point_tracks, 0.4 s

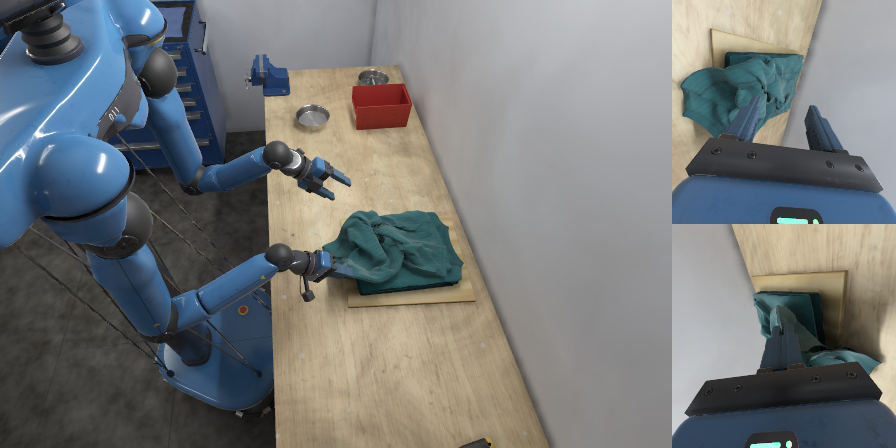R 34 144 1095, 81 25 53, -58 49 64, 4. L 8 -106 1133, 74 35 57, 66 -52 -54, 63. Base. Camera 1991, 3 -58 -81
0: (311.9, 264.5, 1.031)
1: (349.1, 270.9, 1.087)
2: (344.1, 274.3, 1.103)
10: (306.4, 170.6, 1.064)
11: (347.1, 179.6, 1.111)
12: (328.7, 195.4, 1.156)
base: (0.000, 0.000, 0.000)

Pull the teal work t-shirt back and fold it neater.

0: (312.0, 264.5, 1.031)
1: (348.8, 271.1, 1.088)
2: (344.6, 273.9, 1.101)
10: (308.6, 171.4, 1.068)
11: (345.4, 186.6, 1.132)
12: (320.4, 200.5, 1.168)
